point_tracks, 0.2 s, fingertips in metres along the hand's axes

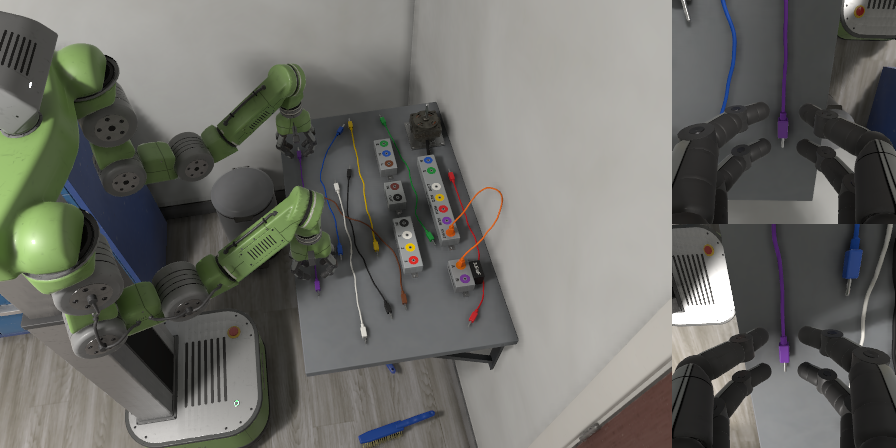R -51 109 1373, 6 57 82, 99 -13 1, 24, tips 18 -20 147, 18 20 147, -18 20 147, -18 -20 147. L -108 -213 1595, 6 56 82, -99 14 -3, 24, tips 18 20 146, 18 -20 147, -18 -19 146, -18 20 147. Base. Camera 1246, -6 -56 -82
0: (309.1, 241.0, 1.274)
1: (304.9, 268.7, 1.372)
2: (322.9, 266.3, 1.373)
3 thumb: (0.018, -0.020, 0.147)
4 index: (0.018, 0.020, 0.147)
5 middle: (-0.018, 0.020, 0.147)
6 ring: (-0.018, -0.020, 0.147)
10: (291.8, 117.7, 1.496)
11: (289.1, 149.2, 1.594)
12: (304.6, 147.0, 1.596)
13 thumb: (0.018, 0.020, 0.146)
14 index: (0.018, -0.020, 0.147)
15 middle: (-0.018, -0.019, 0.146)
16 ring: (-0.018, 0.020, 0.147)
base: (0.000, 0.000, 0.000)

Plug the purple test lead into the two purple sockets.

0: (310.3, 247.8, 1.296)
1: (305.8, 274.4, 1.395)
2: (323.6, 271.9, 1.396)
6 ring: (-0.018, -0.020, 0.146)
10: (293.3, 125.2, 1.519)
11: (290.4, 155.6, 1.617)
12: (305.6, 153.6, 1.619)
16 ring: (-0.018, 0.021, 0.147)
